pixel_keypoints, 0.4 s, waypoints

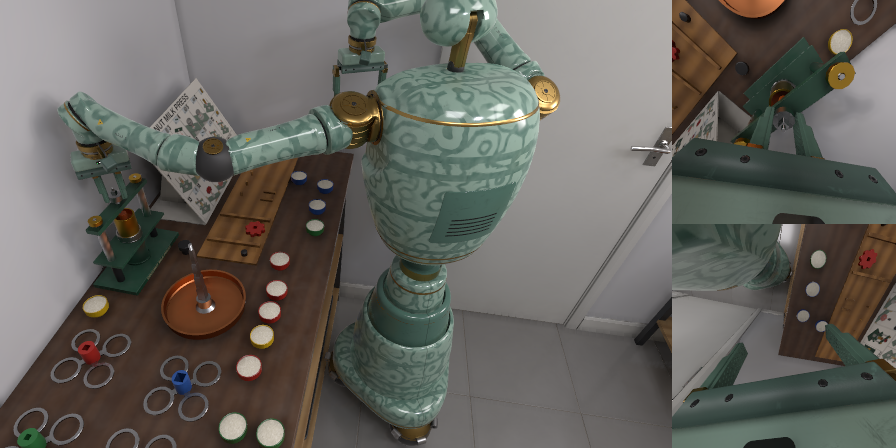R 60 -343 1160, -3 74 67, -96 17 -22, 110. L -527 -70 1036, -3 75 66, -90 27 -34, 28. Base. Camera 892, 4 -74 -67

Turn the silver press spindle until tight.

R524240501 L263391500274452514286457489 B500500500
